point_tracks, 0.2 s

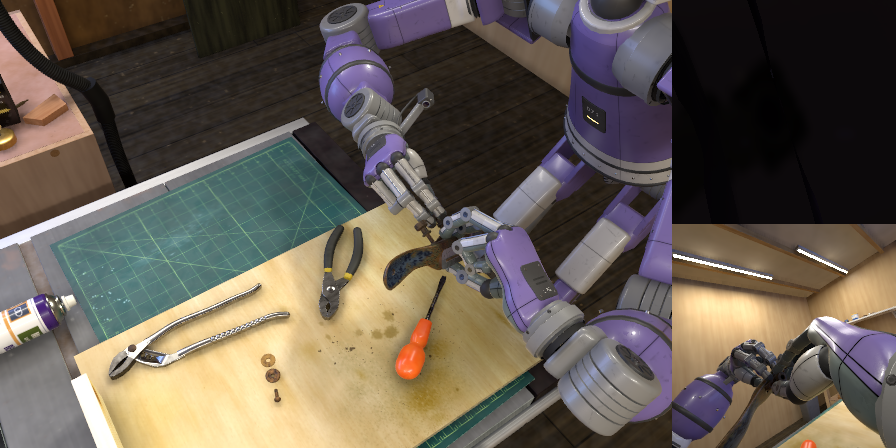R 122 -12 748, 54 79 -27, -45 0 -89, 7, tips 15 34 124, 24 56 125, 7 56 125, -10 43 55. L 142 34 719, -63 -8 77, 6 99 15, 24, tips 15 -30 123, 24 -67 125, 6 -71 125, -10 -43 55. Camera 1618, 1 -66 -75
0: (378.7, 139.7, 0.781)
1: (436.7, 213.1, 0.760)
2: (429.9, 212.8, 0.736)
3: (0.015, 0.034, 0.124)
4: (0.024, 0.056, 0.125)
5: (0.007, 0.056, 0.125)
6: (-0.010, 0.043, 0.055)
10: (544.7, 264.9, 0.627)
11: (454.5, 269.6, 0.723)
12: (453.6, 233.4, 0.716)
13: (0.015, -0.030, 0.123)
14: (0.024, -0.067, 0.125)
15: (0.006, -0.071, 0.125)
16: (-0.010, -0.043, 0.055)

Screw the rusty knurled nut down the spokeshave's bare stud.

0: (379.1, 139.6, 0.783)
1: (438.2, 210.8, 0.756)
2: (428.0, 215.2, 0.743)
3: (0.015, 0.047, 0.120)
4: (0.022, 0.051, 0.123)
5: (0.006, 0.052, 0.123)
10: (545.3, 264.5, 0.627)
11: (455.0, 263.1, 0.722)
12: (454.4, 239.2, 0.717)
13: (0.016, -0.052, 0.115)
14: (0.023, -0.058, 0.122)
15: (0.005, -0.055, 0.117)
16: (-0.010, -0.042, 0.056)
